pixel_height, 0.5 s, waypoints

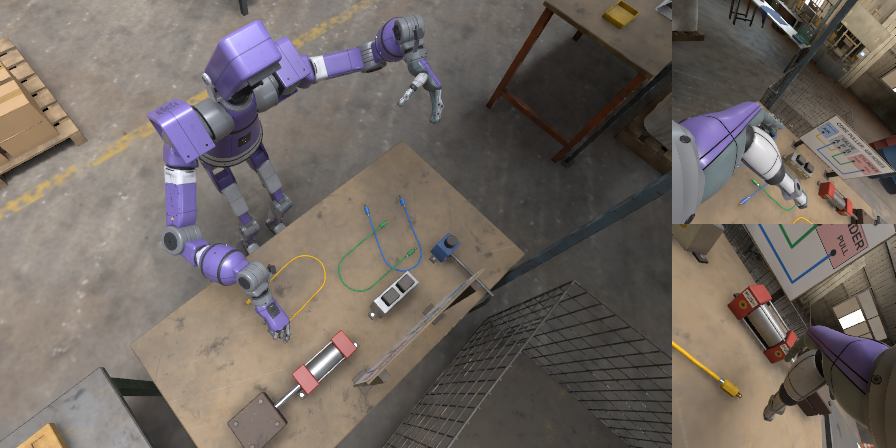R -107 1290 188, -13 92 -37, 75 -15 -64, 52, tips 15 -1 125, 15 89 125, 6 44 75, -10 40 66. L 294 890 745, -30 45 -84, -93 -33 16, 96, tips 15 12 123, 21 -106 124, 4 -106 125, -13 -107 122. Base. Camera 1404, 6 92 40, 100 -6 0

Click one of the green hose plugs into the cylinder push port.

R275331052513502511480t500515499i500488500m500500500r500500500 L418110513500500500500
